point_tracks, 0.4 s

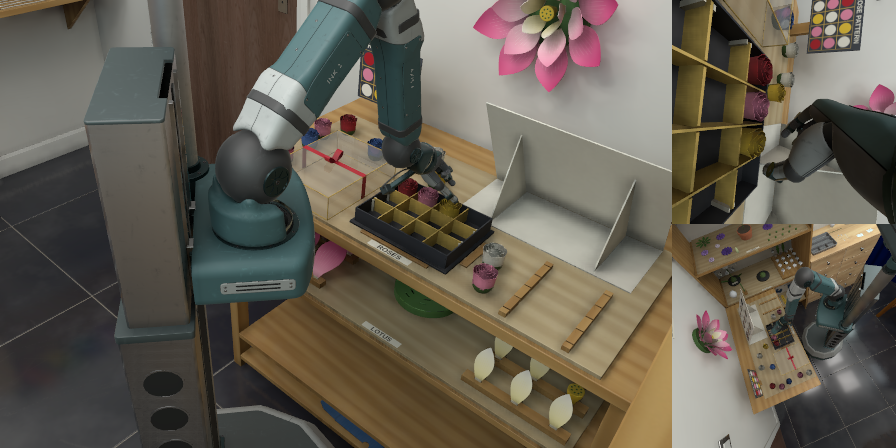R 258 -77 1401, 65 63 42, 7 -61 79, 32, tips 15 14 124, 15 79 125, 6 43 74. Base. Camera 859, 5 -80 -59
0: (418.7, 151.8, 1.350)
1: (451.6, 194.9, 1.380)
2: (449.9, 181.8, 1.421)
3: (0.015, 0.014, 0.124)
4: (0.015, 0.079, 0.125)
5: (0.006, 0.043, 0.074)
base: (0.000, 0.000, 0.000)

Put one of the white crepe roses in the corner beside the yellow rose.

0: (433.7, 148.3, 1.323)
1: (456.6, 198.3, 1.358)
2: (459.9, 183.8, 1.396)
3: (0.015, 0.015, 0.124)
